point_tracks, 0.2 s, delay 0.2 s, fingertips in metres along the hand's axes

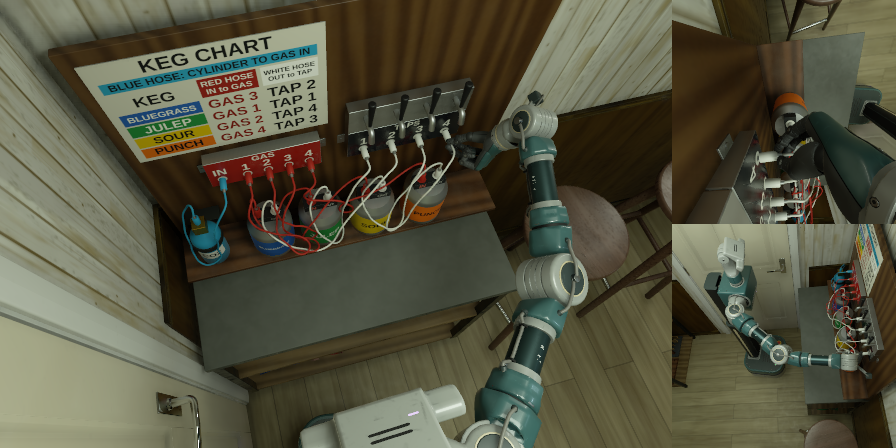R 286 -198 1125, -80 -24 55, 32 61 73, 0, tips 11 40 123, 23 55 125, 6 53 126, -10 42 57, -22 41 52. Base. Camera 2057, 0 -42 -91
0: (500.7, 149.5, 1.059)
1: (451.2, 139.0, 1.117)
2: (452.2, 145.1, 1.132)
3 thumb: (0.011, 0.040, 0.123)
4 index: (0.023, 0.055, 0.125)
5 middle: (0.006, 0.053, 0.126)
6 ring: (-0.010, 0.042, 0.057)
7 little: (-0.022, 0.041, 0.052)
base: (0.000, 0.000, 0.000)

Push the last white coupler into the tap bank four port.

0: (499.0, 148.2, 1.060)
1: (449.4, 136.9, 1.116)
2: (450.7, 144.4, 1.134)
3 thumb: (0.015, 0.034, 0.124)
4 index: (0.024, 0.060, 0.125)
5 middle: (0.006, 0.060, 0.125)
6 ring: (-0.010, 0.040, 0.061)
7 little: (-0.022, 0.040, 0.056)
